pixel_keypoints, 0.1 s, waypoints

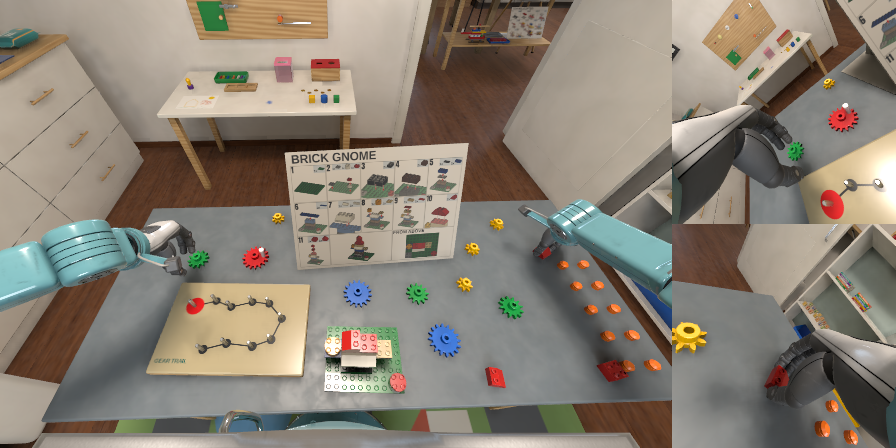R 562 67 722, 0 62 78, 88 -37 29, 26, tips 15 26 125, 24 67 126, 6 68 125. L -321 75 562, 0 62 78, 15 77 -62, 38, tips 15 -20 125, 24 -73 125, 7 -73 125. Base. Head 0 52. Camera 630, 0 -62 -78

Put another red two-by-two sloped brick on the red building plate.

R754470428714521440722515435t502519495i498489497m500491497 L318499500344572496351533503t500501500i500500500m500500500 B500500500 E498501
